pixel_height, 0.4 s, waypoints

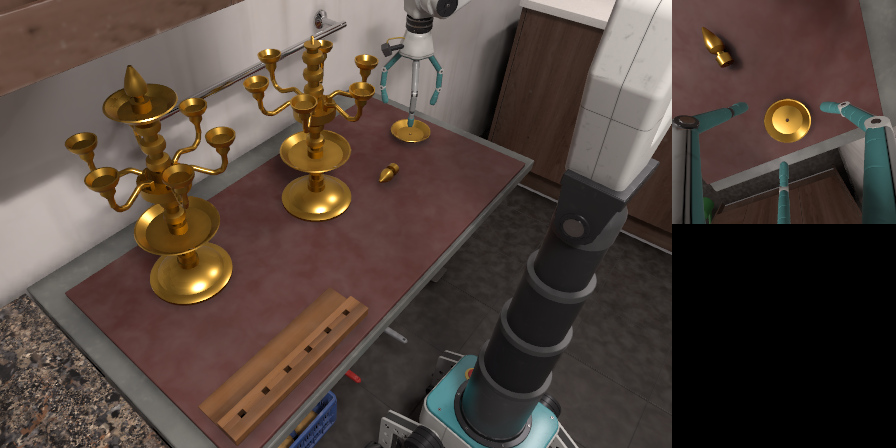R 190 686 1110, 1 100 0, 7 0 100, 123, tips 0 -68 199, 59 34 199, -59 34 199. Base. Camera 791, 0 70 71, 100 -1 0

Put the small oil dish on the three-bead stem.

R411122049500503501501t500500500i500500500m500500500 B500500500
